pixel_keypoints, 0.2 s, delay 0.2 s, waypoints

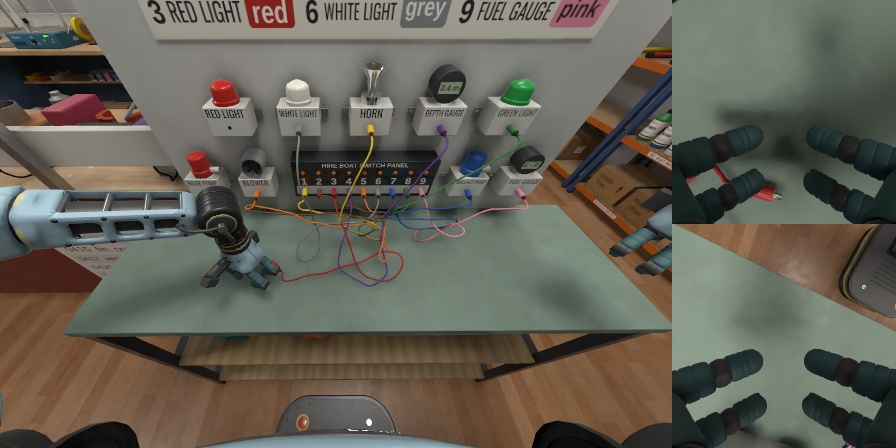R 510 65 393, 0 67 74, -90 31 -29, 26, tips 19 -21 109, 19 21 109, -19 21 109, -19 -20 109. L -198 129 540, -1 68 74, -90 -33 29, 27, tips 19 22 109, 19 -21 109, -19 -22 109, -19 22 109. Base. Head 0 48. Camera 502, 0 -67 -74

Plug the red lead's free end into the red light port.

R865481500795546501780562498t500500500i500500500m500500501r500500500 L394529447411564468413586447t500499500i500500500m500499500r500501500 B500500500 E495497
